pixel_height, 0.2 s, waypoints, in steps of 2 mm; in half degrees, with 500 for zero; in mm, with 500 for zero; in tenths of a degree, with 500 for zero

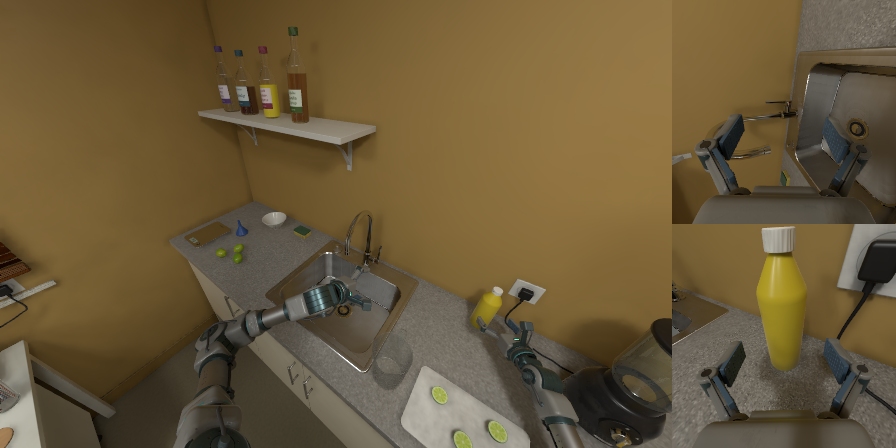R 567 743 468, 8 24 97, 100 0 -8, 96. L 93 604 518, 64 44 63, -22 89 -39, 96. Base. Camera 1753, 0 57 82, 100 0 0

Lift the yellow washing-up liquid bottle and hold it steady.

R488312501500500500500 L369284576510509513500 B500500500
